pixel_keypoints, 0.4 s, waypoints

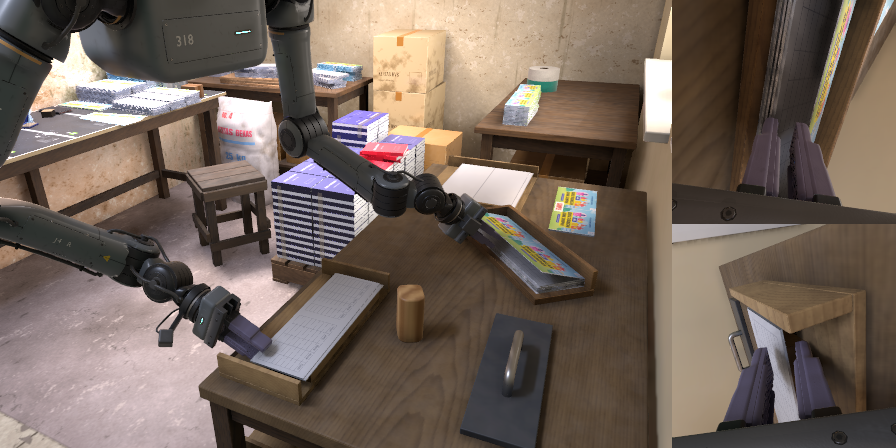R -131 214 918, 82 53 -20, -35 75 57, 22. L 355 32 1222, 78 46 43, 58 -78 -22, 13. Base. Camera 619, -3 -90 -43

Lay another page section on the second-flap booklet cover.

R369621496427667494420690494 L604455477647482475635504478 B500500500
